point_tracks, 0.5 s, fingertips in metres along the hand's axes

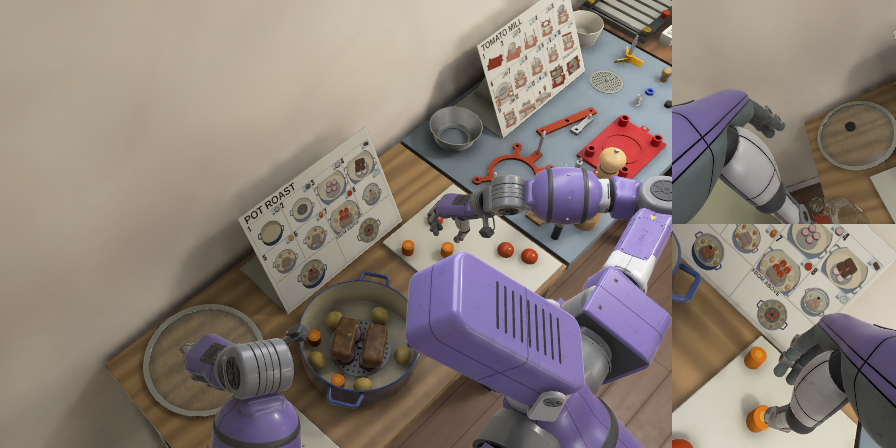R 255 21 1637, 1 59 81, -84 -44 33, 33, tips 15 23 125, 24 71 125, 6 70 125, -10 40 66. L -170 236 1101, 1 58 81, 81 47 -35, 96, tips 15 12 123, 23 -106 124, 6 -106 125, -10 -40 67. Base. Camera 2196, -1 -58 -81
0: (453.1, 200.0, 1.540)
1: (456.8, 237.4, 1.628)
2: (436.2, 227.3, 1.645)
3 thumb: (0.015, 0.023, 0.125)
4 index: (0.024, 0.071, 0.125)
5 middle: (0.006, 0.070, 0.125)
6 ring: (-0.010, 0.040, 0.066)
10: (212.7, 341.1, 1.003)
11: (253.4, 397.2, 1.080)
12: (196.5, 356.0, 1.121)
13 thumb: (0.015, 0.012, 0.123)
14 index: (0.023, -0.106, 0.124)
15 middle: (0.006, -0.106, 0.125)
16 ring: (-0.010, -0.040, 0.067)
base: (0.000, 0.000, 0.000)

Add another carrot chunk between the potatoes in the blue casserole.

0: (456.7, 197.3, 1.552)
1: (460.7, 234.5, 1.641)
2: (439.6, 224.2, 1.658)
3 thumb: (0.015, 0.021, 0.125)
4 index: (0.024, 0.073, 0.125)
5 middle: (0.006, 0.072, 0.125)
6 ring: (-0.010, 0.041, 0.065)
10: (212.5, 341.1, 1.003)
11: (253.3, 397.3, 1.080)
12: (196.3, 356.1, 1.121)
15 middle: (0.005, -0.106, 0.125)
16 ring: (-0.010, -0.040, 0.066)
